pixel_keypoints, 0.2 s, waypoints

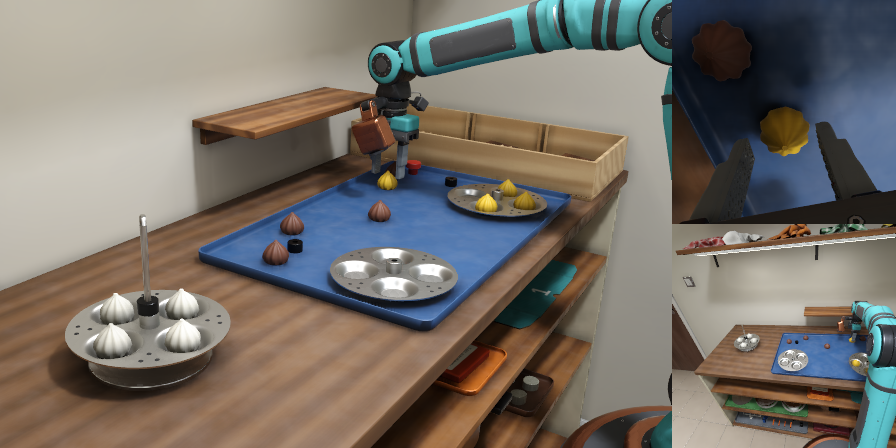R 110 -114 1575, -3 93 35, 79 24 -56, 50. Camera 492, 3 -93 -35

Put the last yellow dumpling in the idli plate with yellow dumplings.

R554346504538424502562434505
